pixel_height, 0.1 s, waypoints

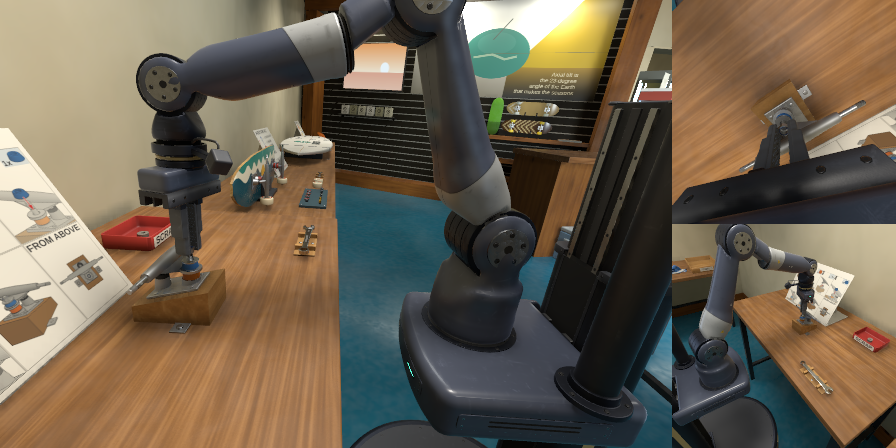R -211 207 459, 1 100 0, -28 0 -96, 13. Base. Camera 323, 2 33 94, 100 -7 0

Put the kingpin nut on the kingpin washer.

R187247110500501500487 B501501500
